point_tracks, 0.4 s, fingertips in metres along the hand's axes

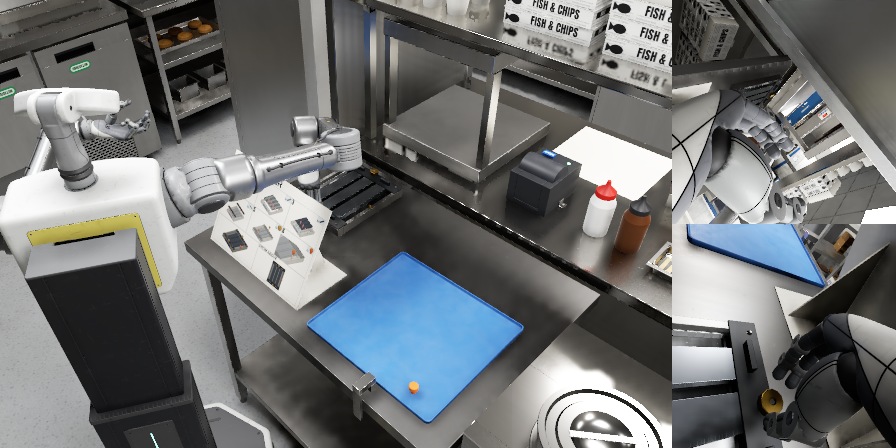R -68 -70 1899, 3 75 66, 7 65 -75, 35, tips 14 25 135, 26 76 135, 7 76 136, -11 44 71. L -615 -354 1854, 74 -58 -34, -65 -49 -59, 50, tips 13 -17 134, 26 -84 135, 7 -84 135, -11 -44 71. Base. Camera 2113, -5 -76 -65
0: (311.1, 170.1, 1.821)
1: (313.0, 195.5, 1.920)
2: (313.8, 206.4, 1.879)
3 thumb: (0.014, 0.025, 0.135)
4 index: (0.026, 0.076, 0.135)
5 middle: (0.007, 0.076, 0.136)
6 ring: (-0.011, 0.044, 0.071)
10: (111.9, 132.8, 1.895)
11: (126.1, 101.5, 1.833)
12: (145.3, 115.1, 1.874)
13 thumb: (0.013, -0.017, 0.134)
14 index: (0.026, -0.084, 0.135)
15 middle: (0.007, -0.084, 0.135)
16 ring: (-0.011, -0.044, 0.071)
base: (0.000, 0.000, 0.000)

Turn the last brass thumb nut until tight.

0: (310.7, 169.7, 1.821)
1: (306.7, 198.0, 1.912)
2: (320.8, 203.5, 1.886)
5 middle: (0.007, 0.077, 0.136)
10: (111.9, 132.8, 1.895)
11: (126.1, 101.6, 1.833)
12: (145.3, 115.2, 1.874)
13 thumb: (0.013, -0.018, 0.134)
14 index: (0.026, -0.085, 0.135)
15 middle: (0.007, -0.085, 0.135)
